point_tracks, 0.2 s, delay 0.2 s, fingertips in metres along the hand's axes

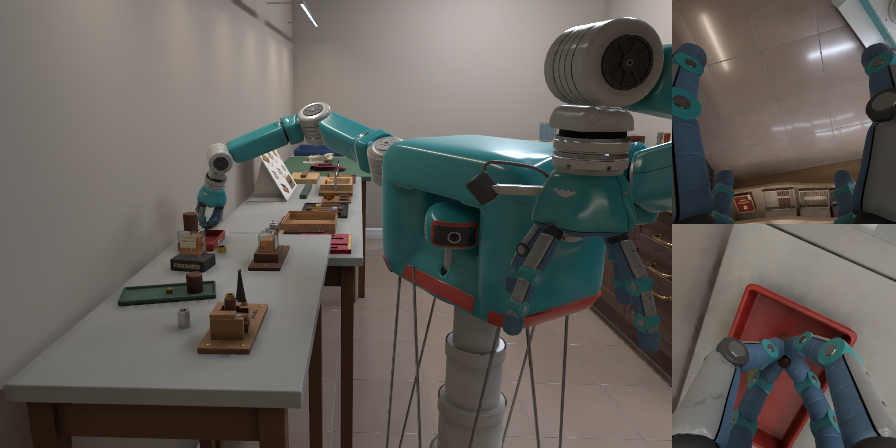R -381 0 1604, -27 86 44, 86 42 -29, 3, tips 0 -7 122, 8 0 122, 0 9 122, -9 0 121. L 217 76 497, 0 97 24, -46 -22 86, 126, tips 0 73 123, 73 0 123, 0 -73 123, -73 0 123. Base. Camera 441, 0 -97 -24
0: (212.9, 187.2, 1.551)
1: (203.0, 221.5, 1.608)
2: (209.1, 224.7, 1.601)
3 thumb: (0.000, -0.007, 0.122)
4 index: (0.008, 0.000, 0.122)
5 middle: (0.000, 0.009, 0.122)
6 ring: (-0.009, 0.000, 0.121)
10: (586.3, 176.3, 0.468)
11: (512.1, 281.4, 0.560)
12: (647.9, 337.7, 0.435)
13 thumb: (0.000, 0.073, 0.123)
14 index: (0.073, 0.000, 0.123)
15 middle: (0.000, -0.073, 0.123)
16 ring: (-0.073, 0.000, 0.123)
base: (0.000, 0.000, 0.000)

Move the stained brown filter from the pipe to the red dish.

0: (213.2, 191.1, 1.558)
1: (203.7, 225.3, 1.613)
2: (209.0, 228.2, 1.608)
3 thumb: (0.000, 0.007, 0.113)
4 index: (-0.008, -0.001, 0.111)
5 middle: (-0.002, -0.010, 0.109)
6 ring: (0.005, -0.001, 0.113)
10: (586.5, 177.0, 0.468)
11: (512.3, 282.1, 0.560)
12: (648.2, 338.5, 0.435)
